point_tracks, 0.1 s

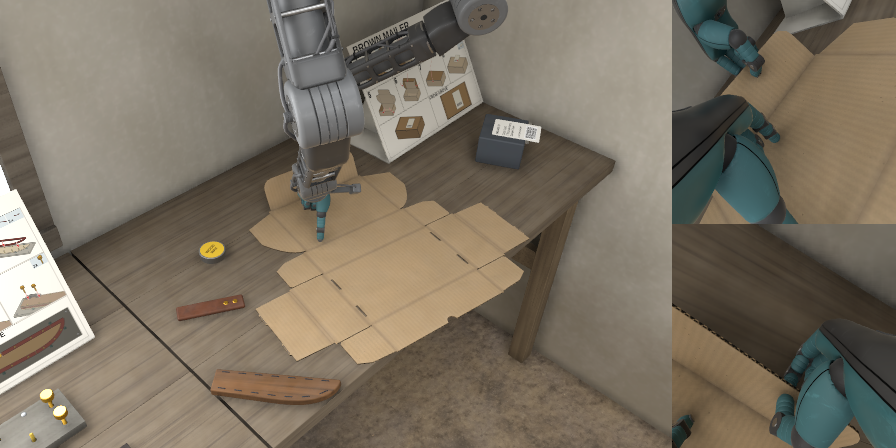R -28 -126 1587, 27 92 28, -52 -10 85, 0, tips 17 37 104, 20 52 103, 6 49 68, -10 42 56. L -39 -14 1492, -2 75 66, 9 66 -75, 74, tips 15 15 121, 15 -103 124, 6 -43 74, -10 -40 66. Base. Camera 966, 1 -76 -65
0: (308.8, 121.3, 1.554)
1: (325.1, 170.2, 1.579)
2: (320.9, 169.9, 1.596)
3: (0.017, 0.037, 0.104)
4: (0.020, 0.052, 0.103)
5: (0.006, 0.049, 0.068)
6: (-0.010, 0.042, 0.056)
10: (317.5, 173.8, 1.413)
11: (319.0, 230.8, 1.457)
12: (316.1, 203.6, 1.527)
13: (0.015, 0.015, 0.121)
14: (0.015, -0.103, 0.124)
15: (0.006, -0.043, 0.074)
16: (-0.010, -0.040, 0.066)
base: (0.000, 0.000, 0.000)

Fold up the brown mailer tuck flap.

0: (308.2, 123.8, 1.555)
1: (324.4, 172.6, 1.580)
2: (320.2, 172.3, 1.597)
3: (0.020, 0.058, 0.091)
4: (0.022, 0.041, 0.097)
5: (0.006, 0.048, 0.067)
6: (-0.010, 0.043, 0.056)
10: (317.3, 179.0, 1.419)
11: (318.6, 233.8, 1.466)
12: (316.0, 211.3, 1.526)
13: (0.018, 0.008, 0.123)
14: (0.015, -0.091, 0.127)
15: (0.006, -0.043, 0.075)
16: (-0.011, -0.040, 0.066)
